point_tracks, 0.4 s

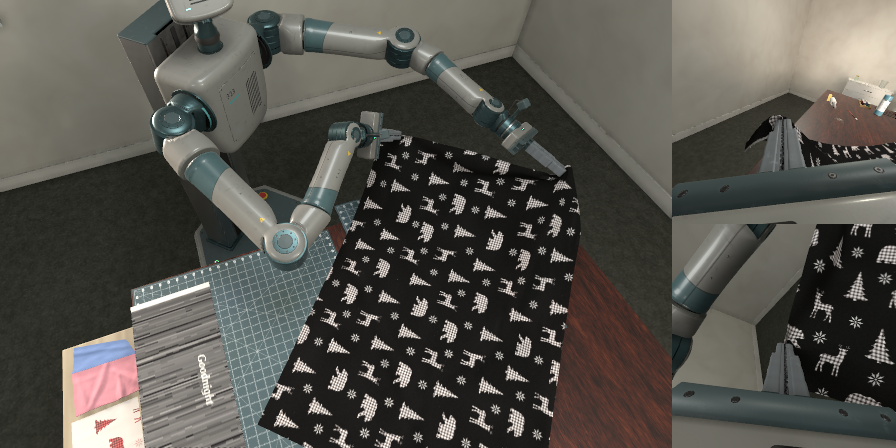R 186 -275 1340, 63 -16 76, -8 96 27, 2. L 625 -150 1207, 69 68 -23, -61 40 -68, 2. Camera 1177, -2 -56 -83
0: (373.2, 134.3, 1.249)
1: (395.4, 130.5, 1.337)
2: (394.6, 137.7, 1.343)
10: (525.0, 141.6, 1.234)
11: (558.1, 170.5, 1.199)
12: (560.2, 168.0, 1.214)

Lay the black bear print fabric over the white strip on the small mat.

0: (382.1, 149.1, 1.365)
1: (398.6, 143.8, 1.460)
2: (397.5, 150.5, 1.467)
10: (516.7, 153.0, 1.339)
11: (546.5, 179.9, 1.321)
12: (548.0, 176.9, 1.334)
